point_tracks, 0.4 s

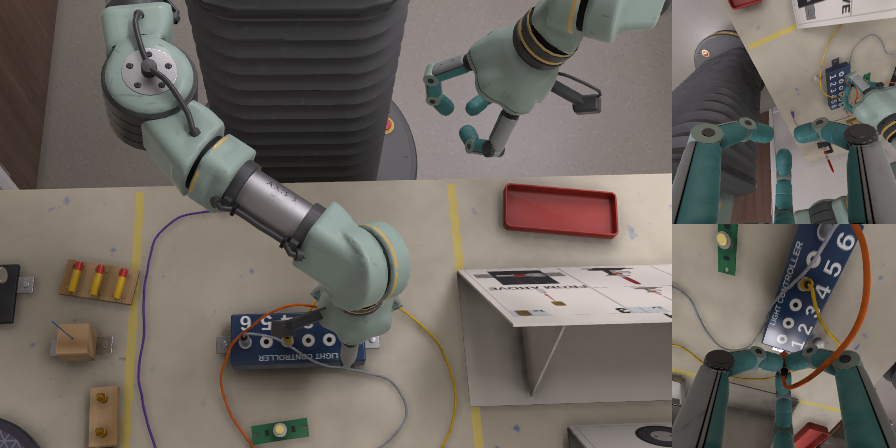R 20 130 993, -3 38 93, 13 -92 38, 7, tips 0 -10 131, 9 6 133, -12 6 133. L 140 -119 888, -37 37 85, 20 93 -31, 25, tips 0 20 132, 18 -11 132, -18 -10 133. Base. Camera 1055, 3 -38 -92
0: (355.7, 297.9, 0.882)
1: (349.3, 335.3, 0.988)
2: (352.0, 314.9, 0.998)
3: (0.000, -0.010, 0.131)
4: (0.009, 0.006, 0.133)
5: (-0.012, 0.006, 0.133)
10: (518.5, 61.2, 0.785)
11: (462.9, 136.1, 0.881)
12: (453.2, 101.0, 0.895)
13: (0.000, 0.020, 0.132)
14: (0.018, -0.011, 0.132)
15: (-0.018, -0.010, 0.133)
base: (0.000, 0.000, 0.000)

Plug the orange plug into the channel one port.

0: (354.6, 303.5, 0.887)
1: (348.6, 338.1, 0.994)
2: (350.6, 323.0, 1.001)
3: (0.000, 0.002, 0.122)
4: (-0.009, -0.004, 0.118)
5: (0.011, -0.003, 0.114)
10: (517.2, 61.4, 0.785)
11: (461.9, 136.2, 0.881)
12: (452.2, 101.2, 0.895)
14: (0.018, -0.011, 0.133)
15: (-0.018, -0.010, 0.132)
